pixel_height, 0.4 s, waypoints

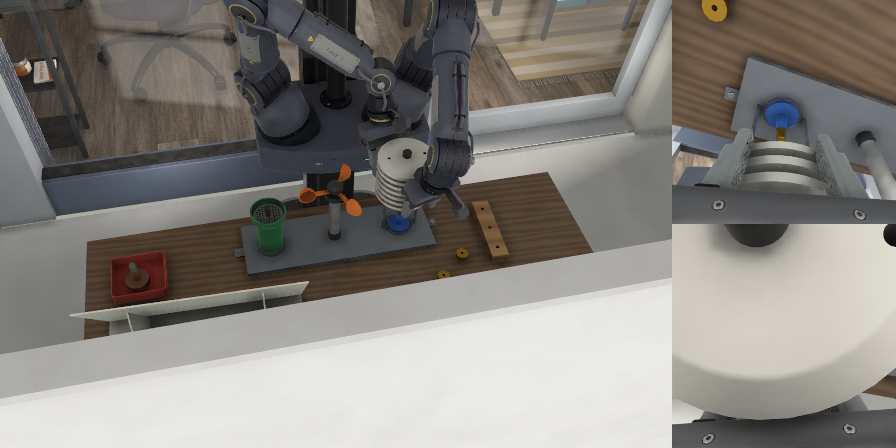R 134 1123 1102, 14 95 -28, -89 0 -45, 56. L 195 1123 980, -14 95 27, -89 0 -45, 56. Base. Camera 1262, 1 77 64, 100 -1 0

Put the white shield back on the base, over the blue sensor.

R389168139497500498499 L415204136504500501499 B500500500
